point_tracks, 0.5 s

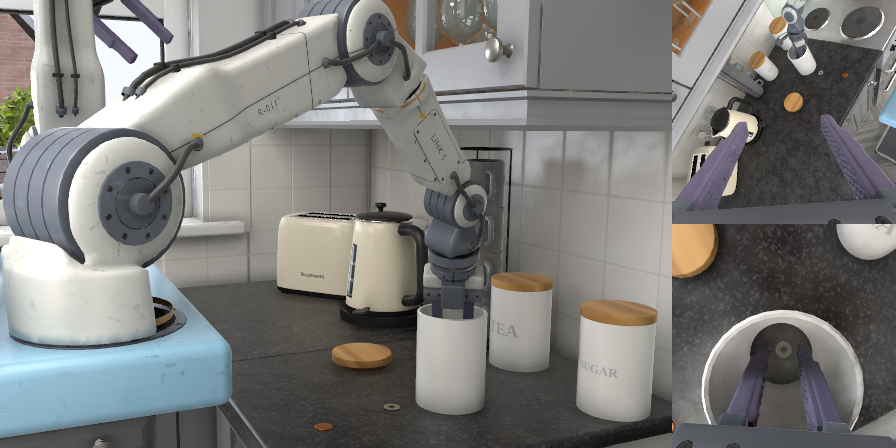R 170 189 1055, 5 91 42, 98 3 -17, 29. L -292 -278 1111, 73 68 5, -43 51 -75, 80. Camera 1310, 1 -99 -14
0: (452.3, 279.9, 1.005)
1: (433.9, 350.3, 1.059)
2: (467.5, 352.2, 1.051)
10: (88.5, -10.6, 1.105)
11: (125.6, 54.6, 1.074)
12: (165.8, 33.4, 1.149)

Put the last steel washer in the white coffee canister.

0: (452.9, 244.3, 0.949)
1: (434.7, 301.8, 1.036)
2: (469.1, 303.3, 1.028)
10: (88.4, -10.8, 1.104)
11: (125.6, 54.4, 1.074)
12: (165.7, 33.3, 1.148)
